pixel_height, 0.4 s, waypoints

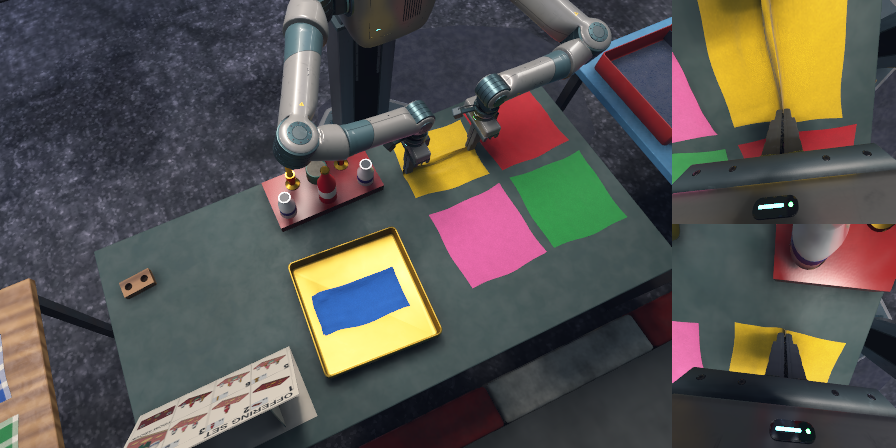R 170 1251 730, 0 100 0, -36 0 93, 2. L 371 1251 808, 0 100 0, -36 0 93, 2. Base. Camera 1274, -4 92 40, 100 4 0

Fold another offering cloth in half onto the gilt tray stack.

R411162078500500500501 L476138080500500500501 B500500500
